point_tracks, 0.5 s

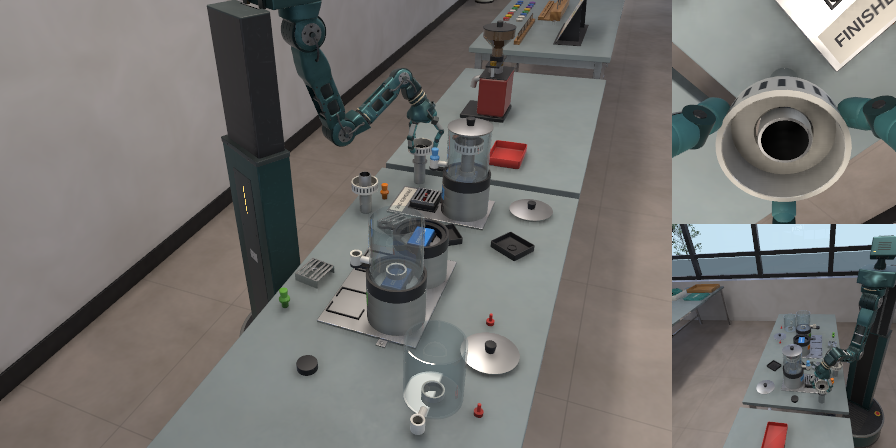R 292 -276 2010, 5 84 54, -99 -4 16, 79, tips 0 -48 152, 41 24 152, -42 24 152. Base. Camera 1008, -5 -84 -54
0: (420.7, 110.1, 1.945)
1: (434.3, 143.4, 2.002)
2: (405.2, 142.8, 2.018)
3: (0.000, -0.048, 0.152)
4: (0.041, 0.024, 0.152)
5: (-0.042, 0.024, 0.152)
base: (0.000, 0.000, 0.000)

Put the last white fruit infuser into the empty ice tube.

0: (420.4, 120.2, 1.965)
1: (431.8, 152.7, 2.022)
2: (407.2, 152.2, 2.036)
3: (0.000, -0.031, 0.149)
4: (0.016, 0.015, 0.146)
5: (-0.017, 0.016, 0.147)
